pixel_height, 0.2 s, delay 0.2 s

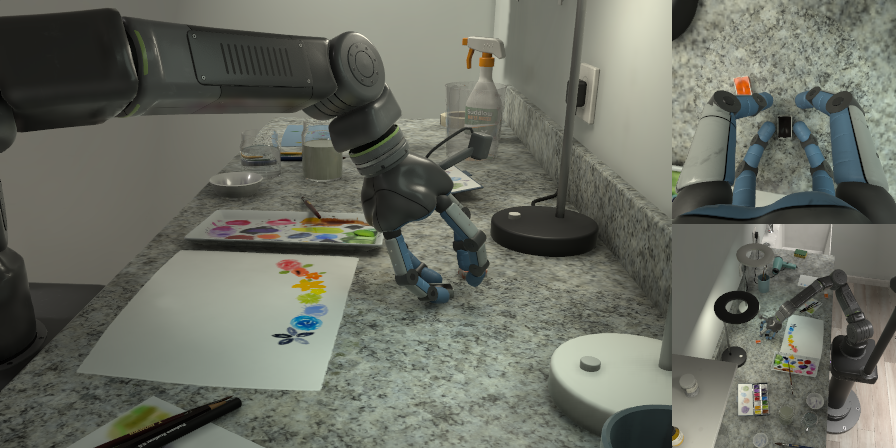R 126 299 698, 50 87 1, -60 35 -72, 40, tips 0 -28 147, 28 0 146, 1 27 146, -27 0 146. Camera 322, 0 32 95, 100 1 0

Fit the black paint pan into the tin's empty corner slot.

R450277020500500500491t500505500i496500501m499497501r503500501
